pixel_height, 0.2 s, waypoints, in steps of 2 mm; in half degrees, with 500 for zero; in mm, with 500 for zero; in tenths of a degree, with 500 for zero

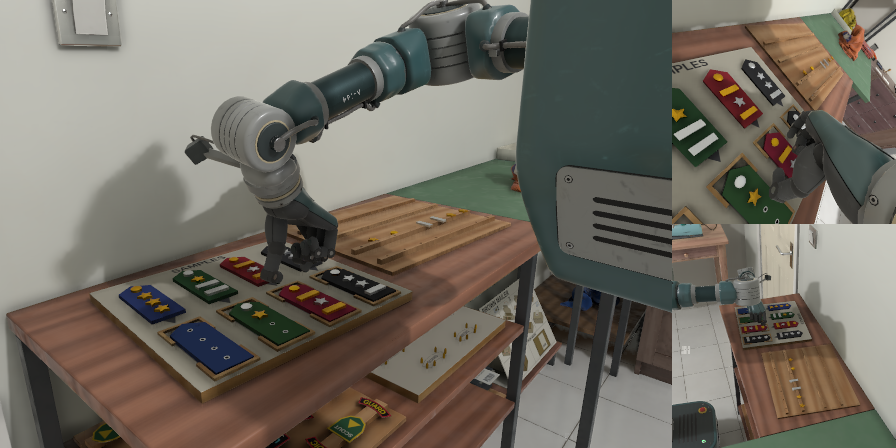R -62 278 631, -6 99 -10, 50 11 86, 33, tips 15 14 109, 16 80 110, 7 44 74, -10 40 66, -21 39 59. Base. Camera 1175, 0 30 95, 100 1 0

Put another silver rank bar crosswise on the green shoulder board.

R317264449501479499501t500501499i500500500m500500500r500501499l501500499 B500500500
